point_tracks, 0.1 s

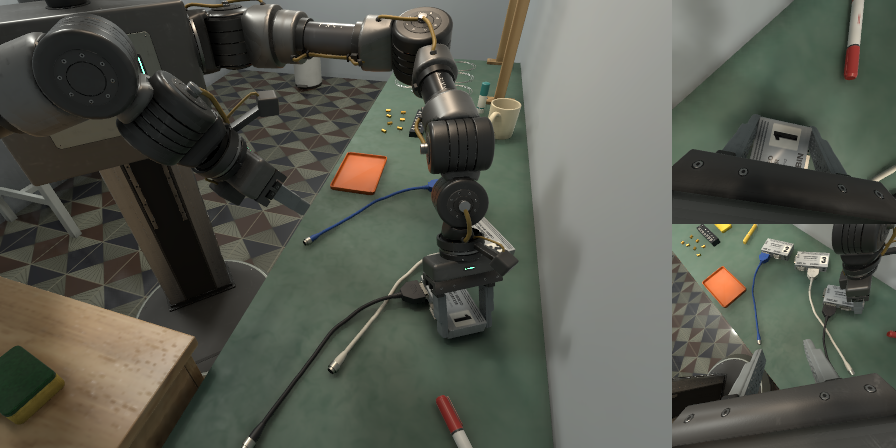R -72 -41 560, 51 33 79, 65 46 -61, 54. L 209 162 610, 13 95 27, -97 18 -14, 65. Camera 554, -4 -75 -66
0: (227.8, 158.0, 0.464)
1: (273.3, 185.9, 0.582)
2: (301.4, 206.6, 0.537)
10: (459.9, 253.6, 0.578)
11: (439.1, 328.0, 0.604)
12: (487.1, 316.8, 0.616)

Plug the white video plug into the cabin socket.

0: (227.6, 158.1, 0.465)
1: (273.1, 185.9, 0.582)
2: (301.2, 206.6, 0.538)
10: (463.0, 254.5, 0.578)
11: (440.7, 326.6, 0.607)
12: (485.2, 320.8, 0.612)
